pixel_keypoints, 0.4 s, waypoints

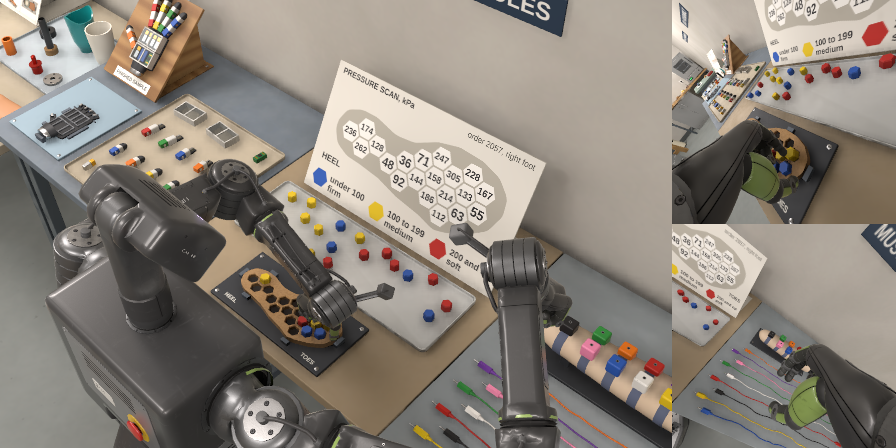R 271 154 1254, -11 77 63, 71 -38 59, 38, tips 15 21 124, 24 73 125, 6 73 125, -10 40 66, -21 39 59. L -13 199 1652, 4 70 71, 29 68 -68, 19, tips 15 -23 125, 15 -71 125, 6 -44 74, -10 -40 66, -21 -39 59. Base. Camera 1373, -4 -70 -71

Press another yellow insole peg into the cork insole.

R700563501669664502690640500t500500500i500501500m500500500r500500500l500500500 L490596504495665505491646502t500500500i500500501m500500500r500500499l500500499 B500500500
